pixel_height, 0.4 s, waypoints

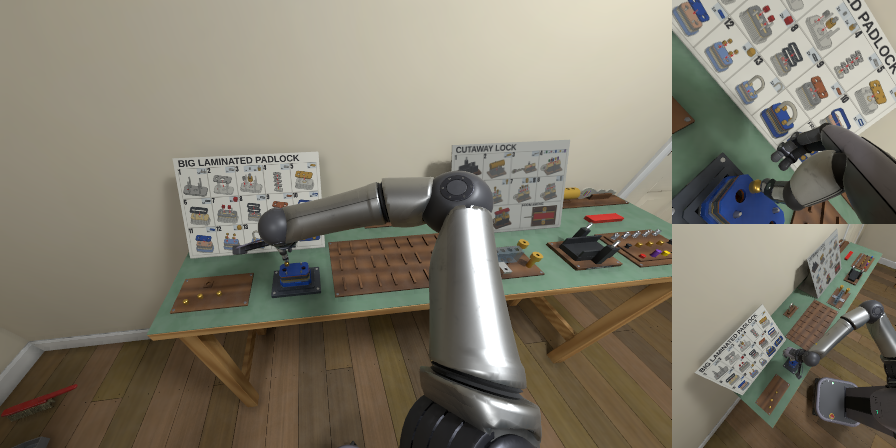R -132 451 415, 0 100 0, -11 0 99, 19, tips 13 23 104, 20 55 105, 5 56 105, -8 34 55. Base. Head -32 40. Camera 543, 0 64 77, 100 0 0

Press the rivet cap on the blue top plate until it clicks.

R286255081500500500501t500499500i500500500m500500500r500500499 B500500500 E501500
